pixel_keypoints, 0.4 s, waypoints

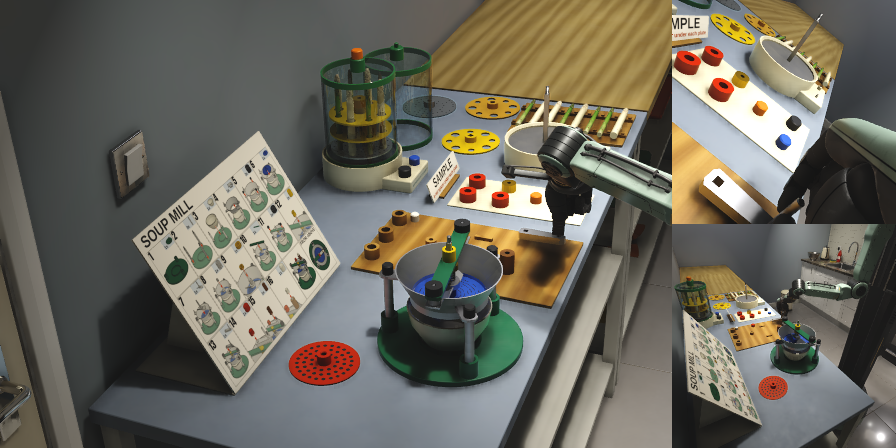R 428 8 1983, 7 85 52, 36 -51 78, 0, tips 22 43 129, 25 64 131, 9 52 80, -13 49 71. Base. Camera 1059, -6 -87 -49

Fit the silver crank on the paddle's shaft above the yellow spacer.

R720386479718477478717467481t502515492i503486491m500500497r500501496 B500500500
